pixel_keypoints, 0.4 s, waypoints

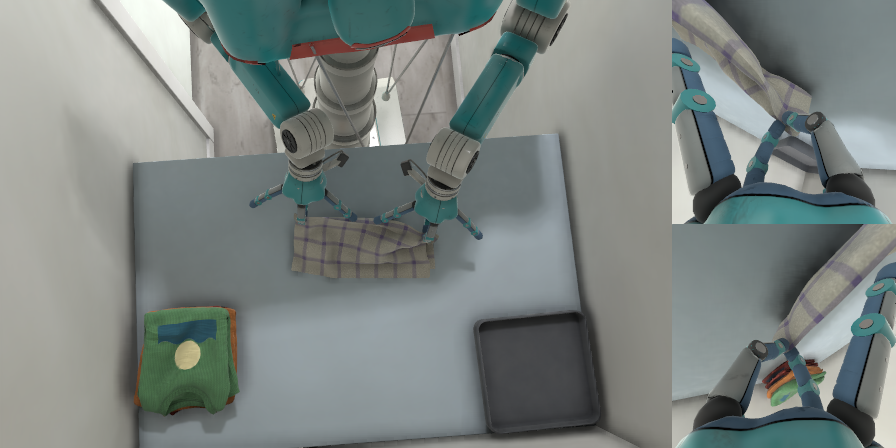R -64 -17 1066, -7 62 78, -11 77 -63, 0, tips 0 -1 122, 98 0 107, 0 7 124, -98 0 106. L 177 16 1061, -7 62 78, 13 -77 63, 0, tips 0 6 123, 99 0 106, 0 -7 122, -98 0 107. Base. Camera 1932, 0 -13 -99

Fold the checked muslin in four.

R471400530470455530469469527t500531470i502500499m500456449r500500500 L602428530589483527589491531t500496498i500500500m500505497r500500500
